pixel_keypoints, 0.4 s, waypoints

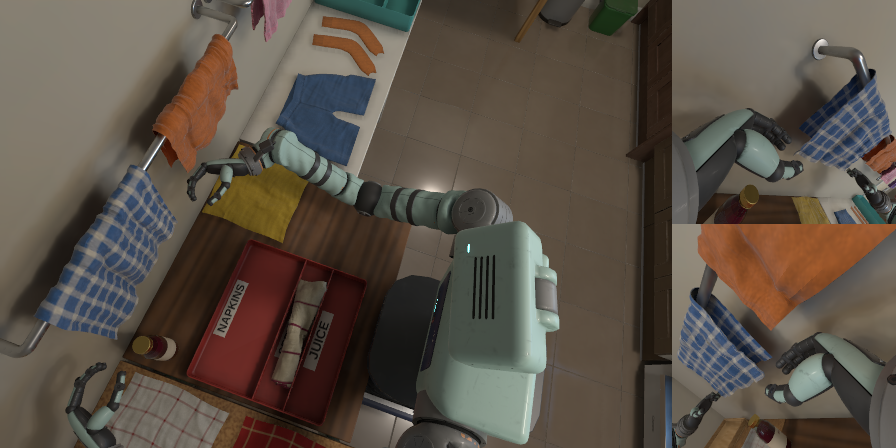R -273 -55 767, -31 87 -37, -95 -32 5, 26, tips 13 20 104, 18 58 105, 4 59 105. L -384 253 633, 32 -87 38, 94 32 -5, 27, tips 12 -20 104, 18 -59 105, 3 -59 105. Base. Camera 1024, 8 -37 -92

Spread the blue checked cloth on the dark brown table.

R373407474359486472335473472t500500500i500500500m500500501 L235792529289690528262675528t500500500i500500500m500500500 B500500500
